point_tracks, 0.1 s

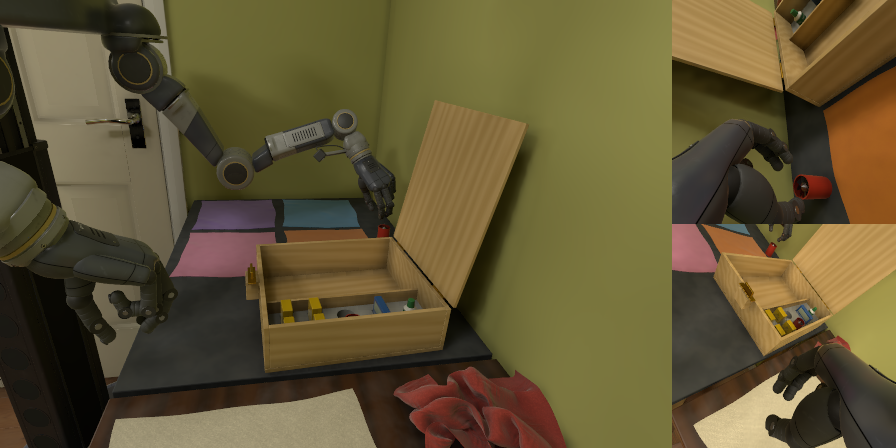R -233 112 426, -5 91 40, 76 -22 61, 23, tips 16 28 125, 24 66 125, 7 66 125, -10 41 66, -21 39 59. L 109 -37 1010, 20 82 53, -51 -37 77, 37, tips 15 -21 124, 23 -73 125, 7 -73 125, -10 -40 66, -22 -39 60. Base. Camera 469, 5 -91 -40
0: (105.7, 225.0, 0.378)
1: (104.1, 331.1, 0.413)
2: (146.0, 316.5, 0.439)
3: (0.016, 0.028, 0.125)
4: (0.024, 0.066, 0.125)
5: (0.007, 0.066, 0.125)
6: (-0.010, 0.041, 0.066)
7: (-0.021, 0.039, 0.059)
10: (369.2, 168.1, 0.946)
11: (369.9, 205.4, 1.032)
12: (382.8, 212.9, 0.987)
13: (0.015, -0.021, 0.124)
14: (0.023, -0.073, 0.125)
15: (0.007, -0.073, 0.125)
16: (-0.010, -0.040, 0.066)
17: (-0.022, -0.039, 0.060)
base: (0.000, 0.000, 0.000)

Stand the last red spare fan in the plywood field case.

0: (105.7, 224.9, 0.378)
1: (104.2, 331.0, 0.413)
2: (146.3, 316.3, 0.439)
7: (-0.022, 0.039, 0.059)
10: (371.5, 170.3, 0.950)
11: (371.1, 206.7, 1.039)
12: (386.0, 215.4, 0.988)
13: (0.015, -0.016, 0.124)
14: (0.023, -0.077, 0.125)
15: (0.007, -0.078, 0.125)
17: (-0.021, -0.039, 0.060)
